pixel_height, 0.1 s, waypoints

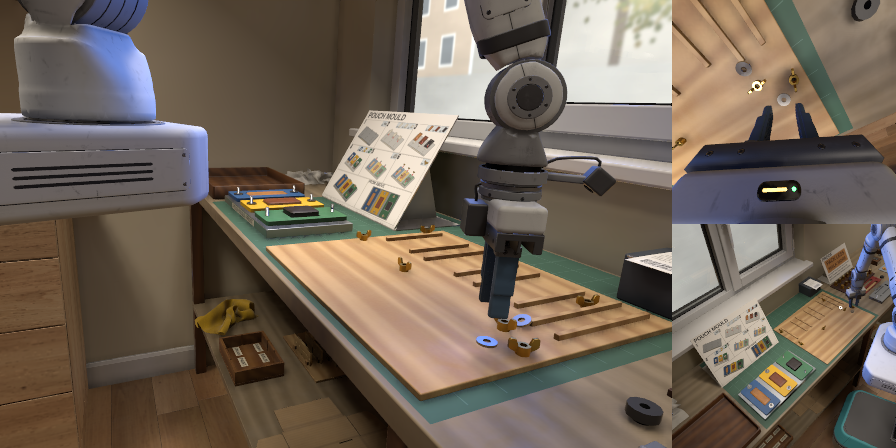R 190 205 492, 0 100 1, -7 1 -100, 32. Base. Camera 270, 1 24 97, 100 -5 0

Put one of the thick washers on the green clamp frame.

R488326030499499500500 B499500499
